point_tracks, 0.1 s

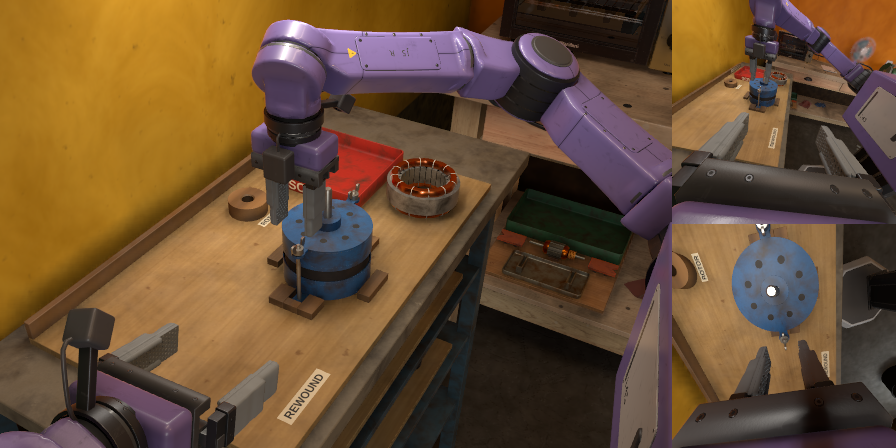R -51 -8 912, -2 81 58, 87 30 -39, 40. L -105 119 621, 44 -27 86, 89 26 -38, 94. Camera 682, 2 -81 -58
0: (293.4, 133.1, 0.843)
1: (275.3, 210.0, 0.924)
2: (315.5, 223.8, 0.901)
10: (116.2, 432.1, 0.519)
11: (269.7, 382.7, 0.600)
12: (160.7, 339.5, 0.643)

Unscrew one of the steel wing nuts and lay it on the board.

0: (294.4, 146.5, 0.853)
1: (276.3, 221.3, 0.935)
2: (316.1, 235.2, 0.912)
10: (116.4, 431.9, 0.518)
11: (269.9, 382.5, 0.600)
12: (160.9, 339.4, 0.643)
